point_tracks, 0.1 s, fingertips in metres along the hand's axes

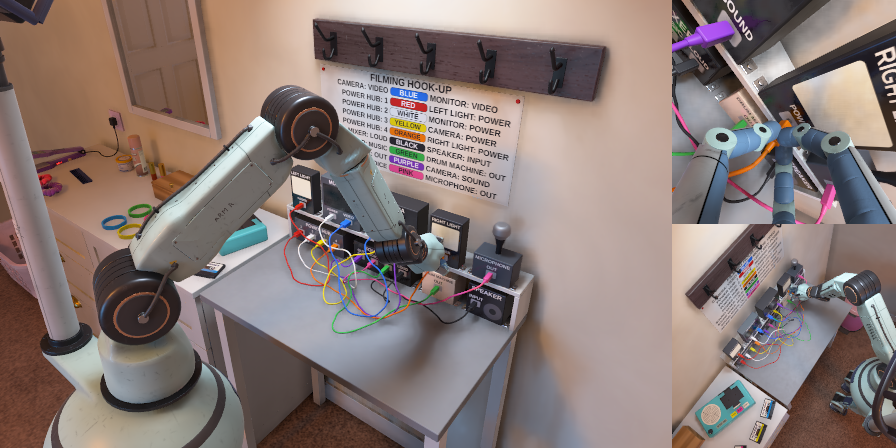R 248 82 1244, 50 16 85, 86 -19 -47, 2, tips 0 -12 145, 1 1 141, -12 6 146. Base. Camera 863, -4 -86 -51
0: (419.5, 251.3, 1.142)
1: (432.9, 257.6, 1.250)
2: (441.5, 256.2, 1.239)
3 thumb: (0.000, -0.012, 0.145)
4 index: (0.001, 0.001, 0.141)
5 middle: (-0.012, 0.006, 0.146)
base: (0.000, 0.000, 0.000)

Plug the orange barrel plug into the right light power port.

0: (421.3, 250.1, 1.148)
1: (434.9, 256.3, 1.255)
2: (442.7, 255.0, 1.246)
3 thumb: (0.000, 0.004, 0.136)
4 index: (-0.007, -0.005, 0.134)
5 middle: (0.007, -0.006, 0.133)
